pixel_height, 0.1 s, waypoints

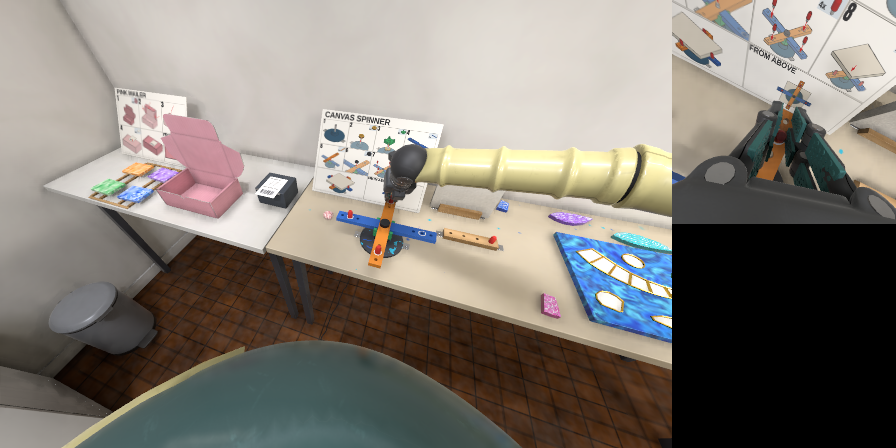R 184 470 592, 7 81 58, 99 0 -12, 15. Base. Camera 576, 0 72 69, 100 0 0

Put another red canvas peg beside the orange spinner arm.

R391192107499500501514 B500500500
